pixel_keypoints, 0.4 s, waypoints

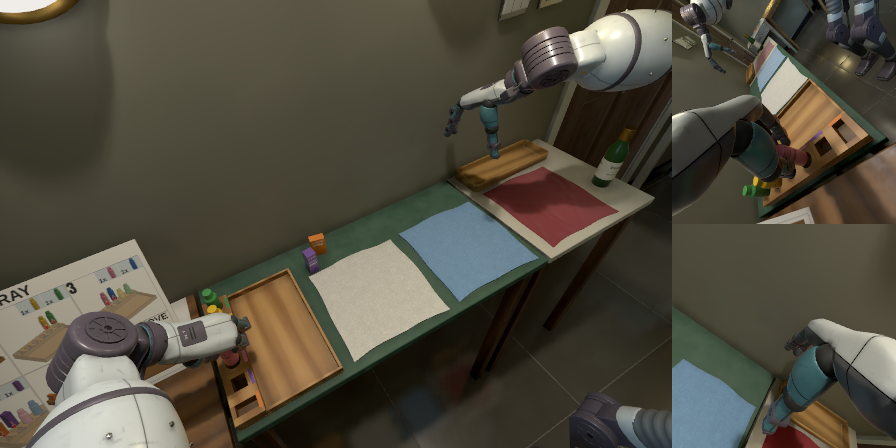R 346 -213 876, 10 70 70, -54 -56 63, 119, tips 21 -14 152, 30 130 154, 6 130 155. L -217 242 667, -6 46 89, -88 40 -26, 21, tips 22 -36 153, 30 -77 155, 6 -77 154. Base. Camera 718, -10 -70 -70

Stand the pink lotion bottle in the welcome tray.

Ri500500500m500500500 L368666515381689512394679506t501486496i500509498m500504499 B500500500
